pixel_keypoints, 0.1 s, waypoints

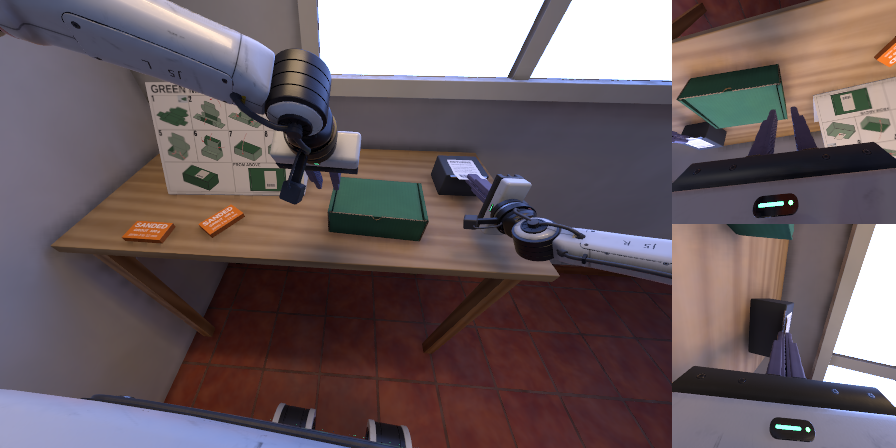R 371 -121 609, 7 -57 82, 1 -82 -58, 0. L -18 -89 483, 8 16 98, -99 -10 10, 26. Base. Head 8 47. Camera 1245, 0 -68 -73

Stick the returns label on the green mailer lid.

R656468505633437500635432508 L483400504480436503501439503 B500500500 E499498
